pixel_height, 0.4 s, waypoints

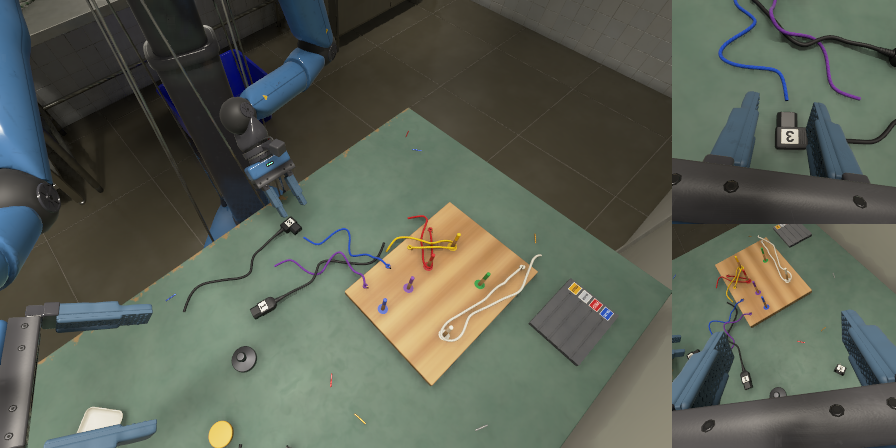R -193 346 51, 78 58 23, 29 0 -96, 94. L -121 681 448, 45 69 -57, -79 0 -62, 42. Base. Camera 762, -2 86 50, 100 3 0

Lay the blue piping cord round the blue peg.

R136368416 L310238022500500500486 B500500500
